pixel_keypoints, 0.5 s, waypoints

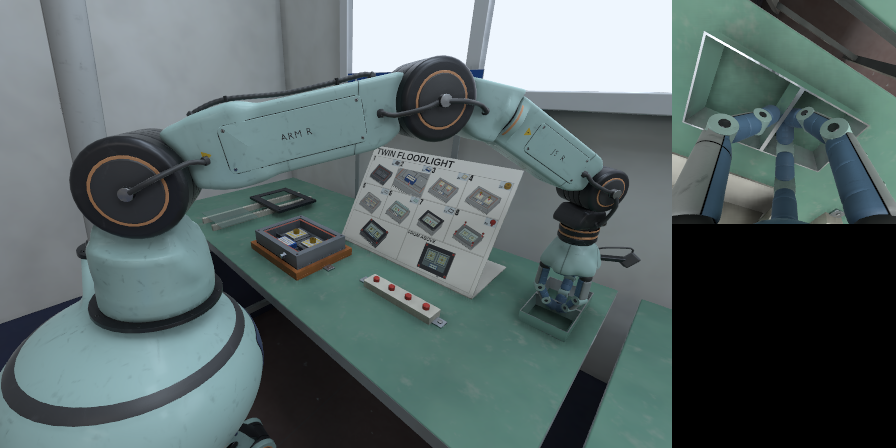R 453 162 649, 8 90 42, -75 33 -57, 2, tips 0 -13 147, 6 5 147, -6 5 146. Base. Camera 450, -1 -91 -41

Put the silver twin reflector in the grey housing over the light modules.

R722521428710601432707606436t500512494i487491491m512492492 B500500500
